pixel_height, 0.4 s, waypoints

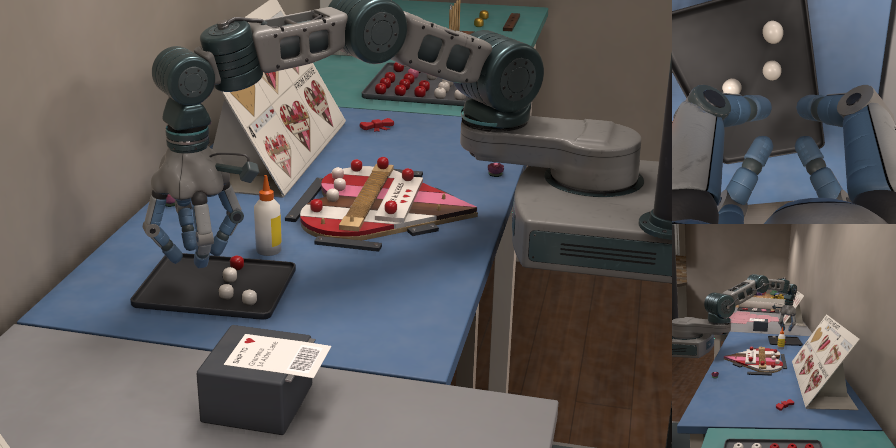R -215 698 1458, 0 100 0, -93 0 -36, 40, tips 0 -29 157, 29 0 157, 0 29 157, -29 0 157. Base. Camera 783, -1 41 91, 100 1 0

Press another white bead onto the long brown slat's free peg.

R194247085500500500499t500499500i500500500m500500500r500500500 B488500500
